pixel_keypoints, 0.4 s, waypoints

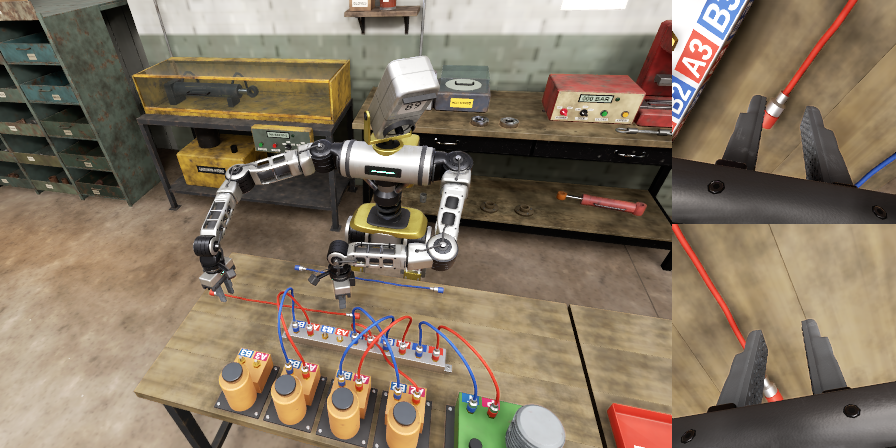R -364 235 1255, 13 80 58, -42 57 -70, 29. L 18 249 1221, 5 79 62, -13 -61 78, 29. Base. Camera 1838, -6 -79 -62

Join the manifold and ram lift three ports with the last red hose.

R381559565384584569377598569 L496585529513613516511630517 B500500500
